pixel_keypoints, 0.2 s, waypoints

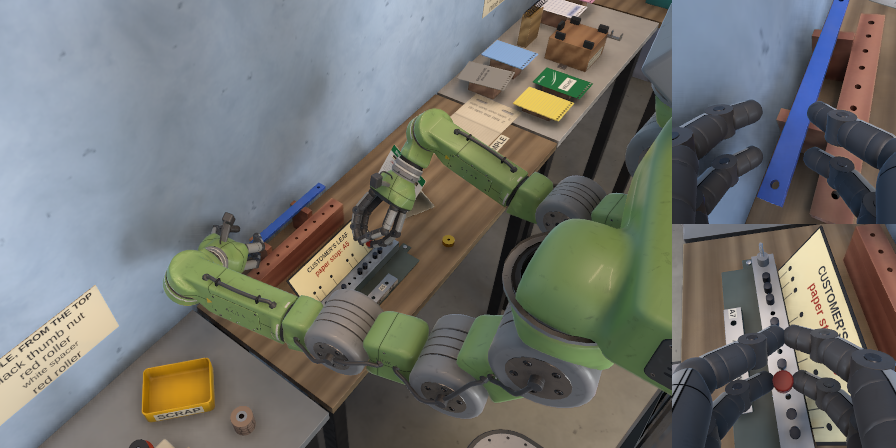R 61 28 1252, -50 84 23, -66 -54 52, 0, tips 18 -6 146, 18 7 146, -18 13 147, -18 -15 146. L -194 36 1265, 22 -22 95, 93 33 -14, 30, tips 18 23 147, 18 -23 147, -18 -23 147, -18 23 147. Base. Camera 1078, -5 -67 -74

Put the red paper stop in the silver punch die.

R568476506546557501536547503t500503499i500496498m500495498r500505498 L384547500419531500395517500t500500500i500500500m500500500r500500500 B500500500
